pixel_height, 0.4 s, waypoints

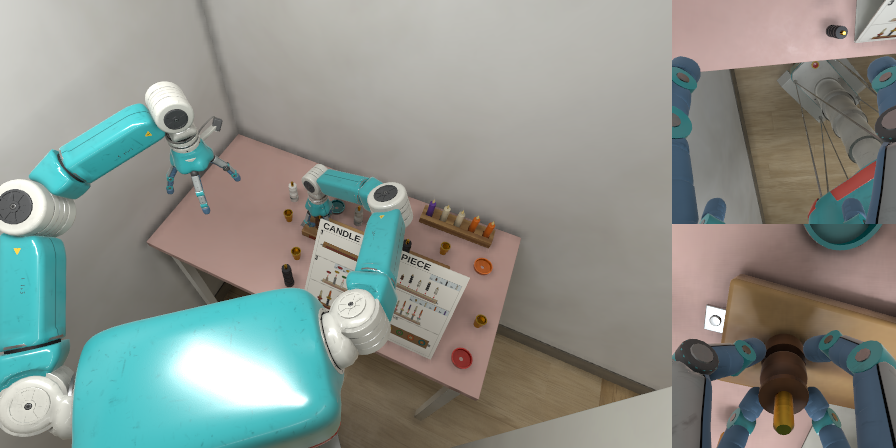R -56 1110 731, 0 100 -1, 57 -1 -82, 37, tips 0 -25 123, 26 0 124, 0 26 124, -25 0 123. L -295 692 553, 0 100 0, 97 0 24, 126, tips 0 73 123, 73 0 123, 0 -73 123, -73 0 123. Base. Camera 1177, 0 84 54, 100 0 0

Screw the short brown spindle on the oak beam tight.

R319219065500525500475t500507500i489500500m500490500r508500500 L203182484 B500500500
